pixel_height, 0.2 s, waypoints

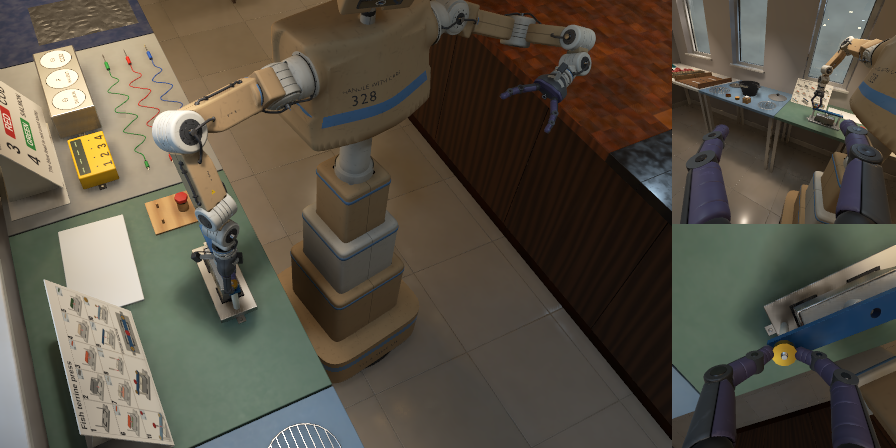R -240 1386 898, 1 100 0, 0 0 100, 22, tips 0 -19 145, 0 19 146. L 545 1079 1263, -69 14 -71, -72 -19 66, 126, tips 0 75 146, 0 -74 147. Base. Camera 1528, 2 78 62, 100 -3 0

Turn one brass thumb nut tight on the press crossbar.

R231282143500561500485t500527486i500462479 L526111449500500500500 B500500500
